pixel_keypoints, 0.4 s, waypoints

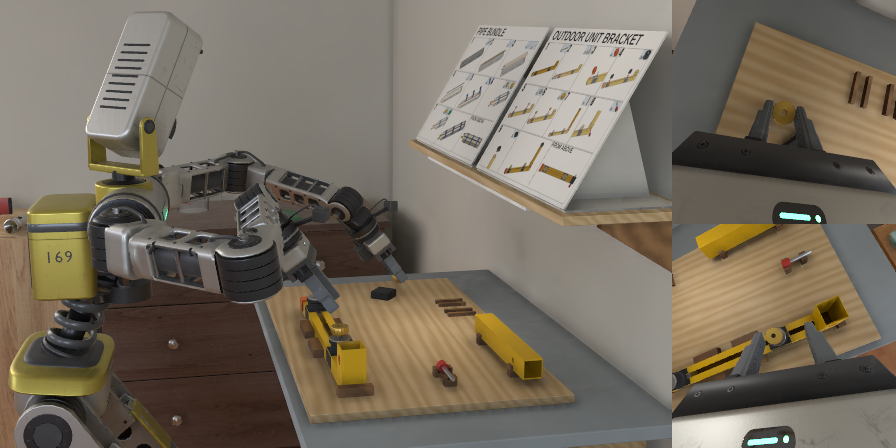R -8 131 1695, 61 78 16, -2 21 -98, 56. L 141 113 2203, 57 75 32, 27 20 -94, 31. Base. Camera 1431, -1 -98 -21

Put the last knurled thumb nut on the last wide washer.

R452531499495601499494620499 L532515499565578501559570497 B495500530
